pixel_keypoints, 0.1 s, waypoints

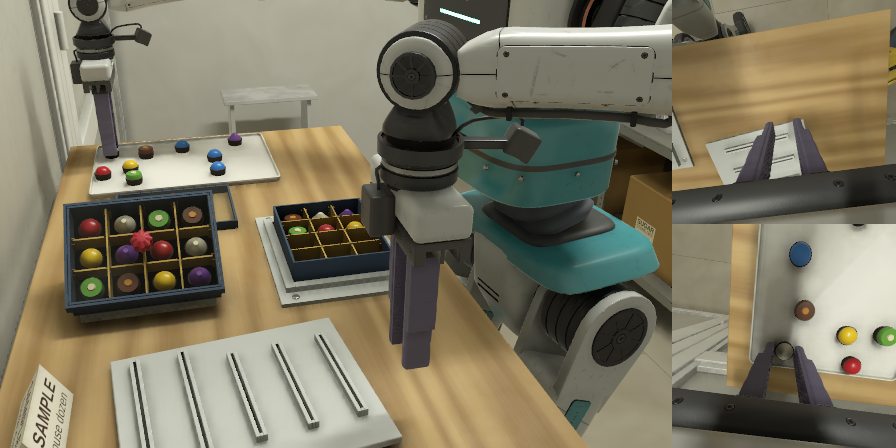R -422 -147 1302, 0 89 45, 23 43 -87, 30. L 68 110 649, 0 90 44, 22 43 -87, 28. Base. Camera 475, 0 -90 -45

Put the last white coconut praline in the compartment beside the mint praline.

R265287500276375498274387502 L577502502580696501564652501 B500500500
